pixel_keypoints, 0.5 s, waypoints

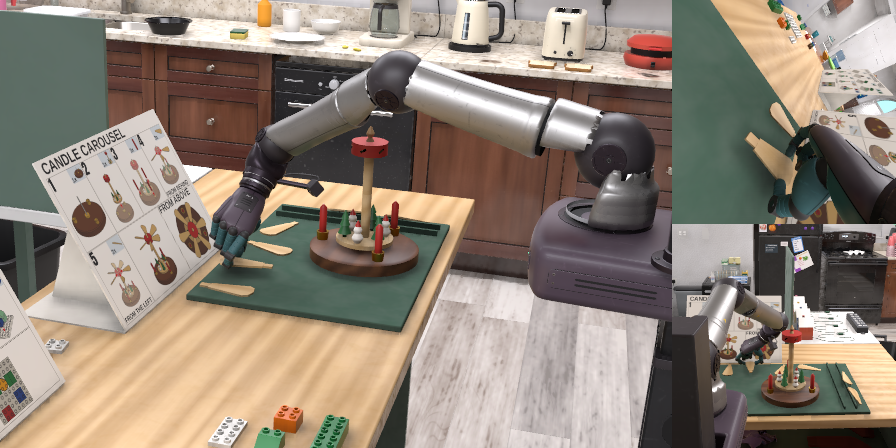R -193 73 1771, -34 86 37, -21 32 -93, 21, tips 17 21 107, 17 71 108, 7 44 64, -10 41 57, -22 41 51. Base. Camera 689, 4 -94 -33

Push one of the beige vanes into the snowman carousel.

R415462498397544494392551502t500505498i501495498m500500500r499501499l501500500 B500500500
